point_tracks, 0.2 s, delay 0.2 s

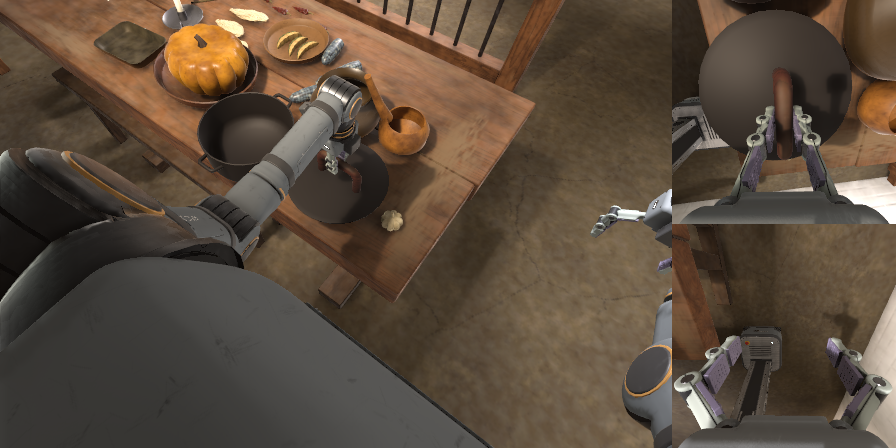R 530 48 657, 0 47 88, 79 54 -29, 106. L 3 -147 862, -1 34 94, 62 -74 27, 20. Camera 839, 0 -47 -88
0: (681.5, 217.0, 0.551)
1: (591.3, 230.3, 0.675)
2: (662.3, 268.9, 0.639)
10: (337.3, 133.0, 0.749)
11: (341.5, 155.8, 0.868)
12: (331.0, 167.4, 0.857)

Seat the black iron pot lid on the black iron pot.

0: (681.8, 217.5, 0.551)
1: (591.6, 230.7, 0.675)
2: (662.5, 269.3, 0.639)
10: (318.2, 86.2, 0.669)
11: (322.7, 121.2, 0.785)
12: (316.9, 127.4, 0.780)
